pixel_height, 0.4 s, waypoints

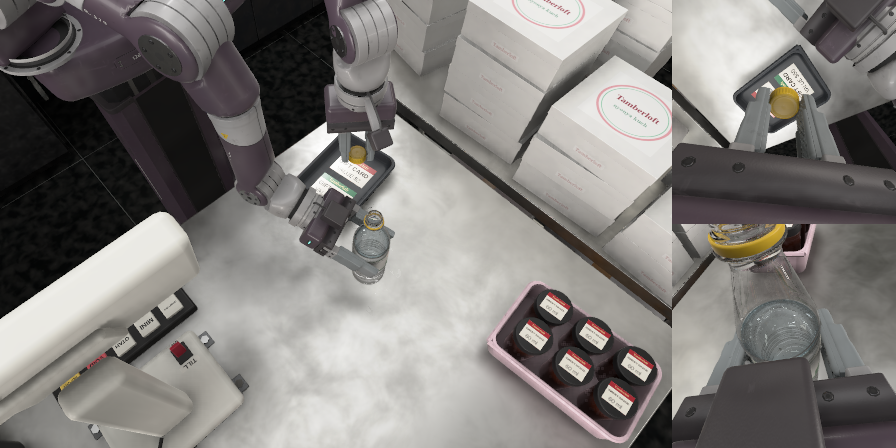R 60 695 322, 84 38 -39, -41 -1 -91, 63. L 26 586 448, 0 100 0, -100 0 -8, 29. Camera 811, -1 88 47, 100 1 0

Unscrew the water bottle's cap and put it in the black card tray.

R394298113500512500491 L353149148501492500471
